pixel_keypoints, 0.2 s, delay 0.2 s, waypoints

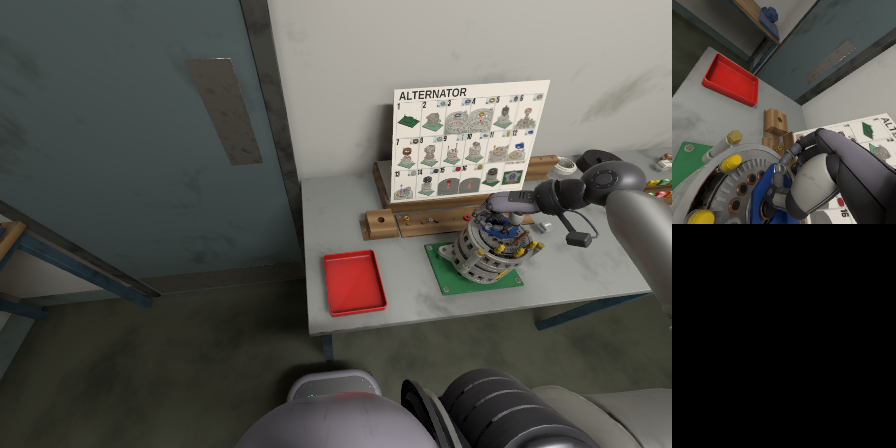R 338 7 545, 0 58 82, -85 -42 30, 4, tips 14 27 91, 15 50 93, 6 37 62, -9 34 55. Base. Head -6 54. Camera 614, 0 -58 -81

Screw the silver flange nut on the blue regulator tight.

R680447501652506500645499500t502515491i503485490m500500496r500500497 B500499500 E505497
